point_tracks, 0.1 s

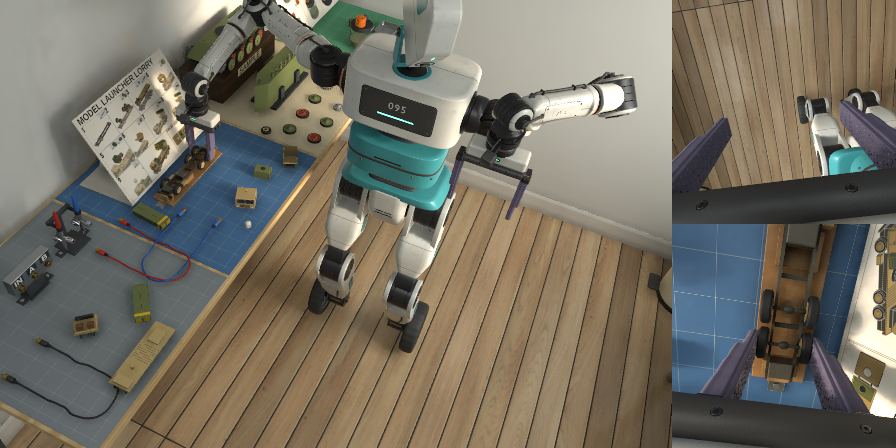R -430 -229 2019, -8 67 74, -91 -36 22, 58. L 331 -50 1452, -9 67 74, -91 -35 22, 128. Base. Camera 2191, 9 -67 -74
0: (197.6, 121.6, 1.931)
1: (211.1, 155.3, 2.010)
2: (190.1, 147.3, 2.028)
10: (493.4, 162.7, 1.364)
11: (448.7, 190.4, 1.468)
12: (510.5, 212.7, 1.436)
base: (0.000, 0.000, 0.000)

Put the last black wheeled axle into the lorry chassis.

0: (197.8, 122.9, 1.934)
1: (209.9, 156.0, 2.015)
2: (191.5, 148.9, 2.030)
10: (493.4, 162.7, 1.364)
11: (448.6, 190.4, 1.468)
12: (510.4, 212.7, 1.436)
